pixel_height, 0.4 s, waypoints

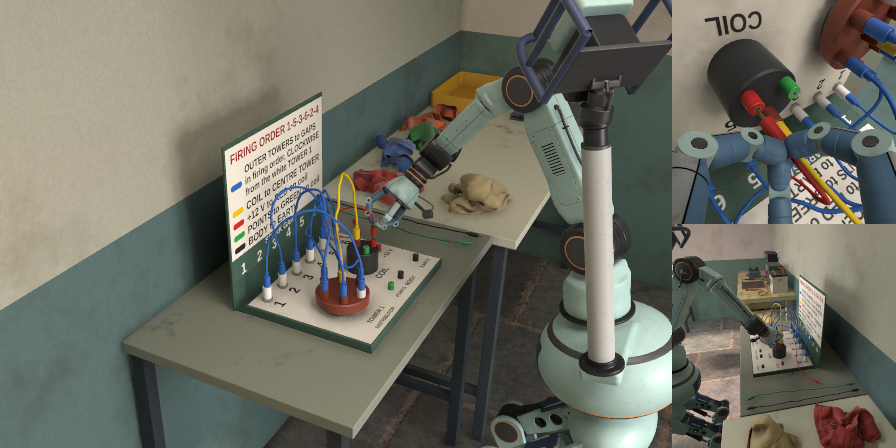R 99 903 1711, -66 70 -28, -59 -71 -38, 2, tips 0 -6 130, 9 4 133, -10 1 132. Base. Camera 1048, 0 47 89, 100 0 0

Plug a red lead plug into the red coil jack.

R373226141500500500498t500503498i488495491m512498493
